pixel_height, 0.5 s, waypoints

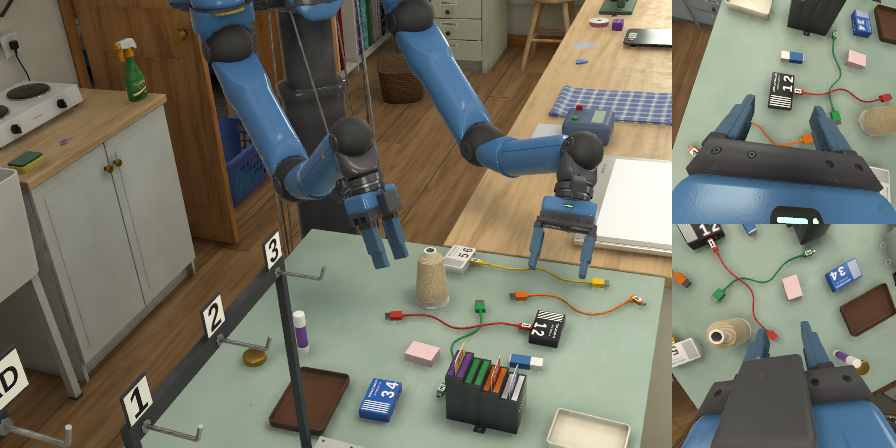R 25 766 1218, 24 88 -41, -63 -18 -76, 47. L 324 817 1222, -33 69 -64, -90 -3 43, 78. Base. Camera 916, -5 49 87, 100 9 0

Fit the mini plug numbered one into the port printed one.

R389256150 L559250123500501500503 B500500500
